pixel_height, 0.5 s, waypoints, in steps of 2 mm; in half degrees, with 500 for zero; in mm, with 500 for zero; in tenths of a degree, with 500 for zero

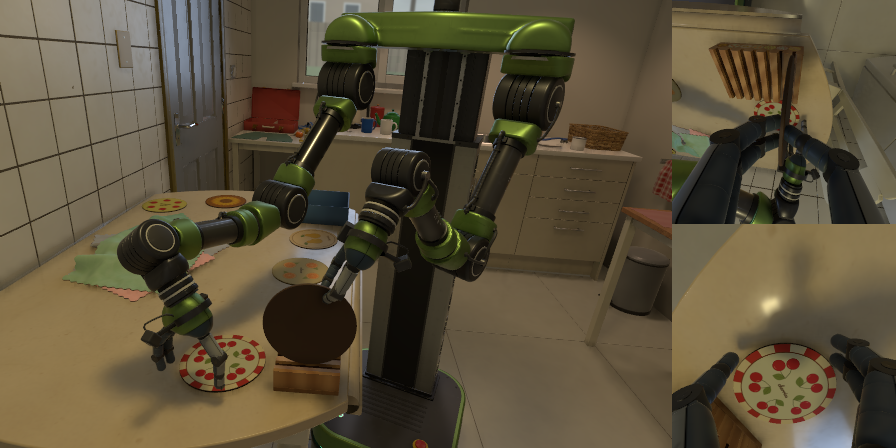R -224 524 590, -1 100 1, -92 -1 38, 101, tips 0 -59 146, 12 58 146, -12 58 147. L 13 363 605, -42 90 13, -11 9 -99, 0, tips 0 7 144, 12 -9 146, -12 -8 145. Base. Camera 1342, 2 36 93, 100 -6 0

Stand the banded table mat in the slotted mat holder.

R191369409500500500499t500500500i500500500m500499499 L329298485500499500501t500476486i500524487m500524486 B500500500
